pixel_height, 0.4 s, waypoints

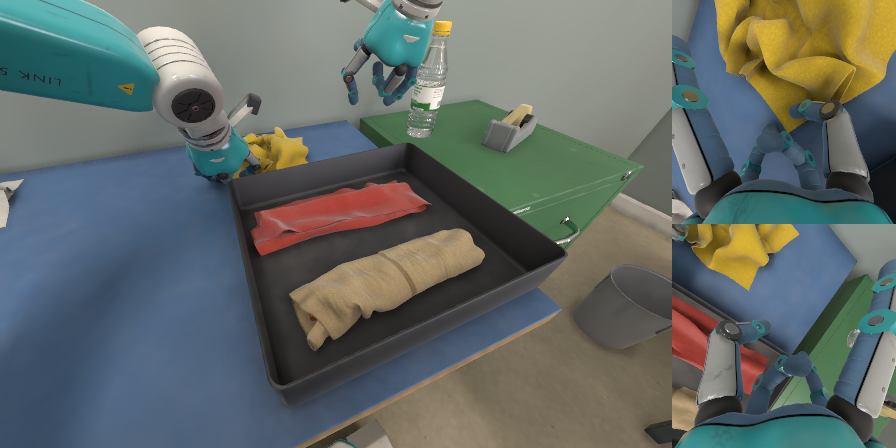R 56 128 430, -24 89 39, 94 12 31, 44, tips 0 -28 123, 98 0 106, 0 30 123, 17 0 79. L -187 253 400, -13 85 51, 97 1 23, 24, tips 0 17 120, 98 0 107, 0 -21 123, 17 0 79. Base. Head -26 43. Camera 265, 0 68 73, 100 0 0

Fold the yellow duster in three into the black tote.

R371097137500500500501t500500500i499500500m500501500 L232176011500500500487t500489500i500500500m500504501r500500500 B500500500 E500500
